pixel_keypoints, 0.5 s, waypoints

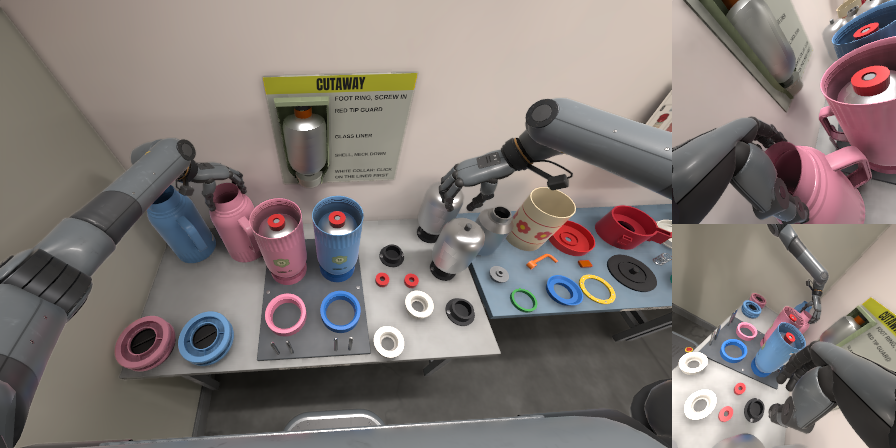R 285 -45 653, 0 61 79, -99 -12 9, 29, tips 17 24 124, 26 69 125, 6 69 124, -15 70 121. L -314 -77 821, 0 61 79, -66 60 -45, 83, tips 17 2 123, 28 -97 125, 6 -98 124, -17 -98 121. Base. Camera 869, 0 -61 -79

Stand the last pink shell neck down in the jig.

R644409500636471500611468500t500501500i500500500m500500500r500500500 L376410500378471506402447495t500481500i499511500m500507500r500508500 B500500500
